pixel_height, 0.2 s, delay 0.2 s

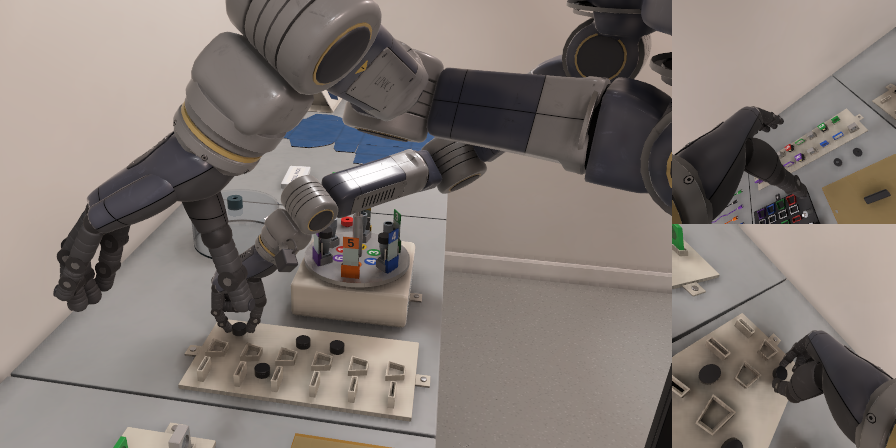R -148 579 799, 0 100 0, -100 0 0, 9, tips 15 30 124, 16 65 125, 6 44 74, -10 40 66, -21 39 59. L -126 253 395, 0 100 0, 98 0 -18, 96, tips 15 12 123, 21 -106 124, 4 -106 125, -13 -107 122, -28 -104 102. Base. Camera 612, 1 44 90, 100 -1 0

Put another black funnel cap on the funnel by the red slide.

R250280101500477500491t501513496i502489496m500500495r500500496l501501496 L168288359500500500500 B500500500
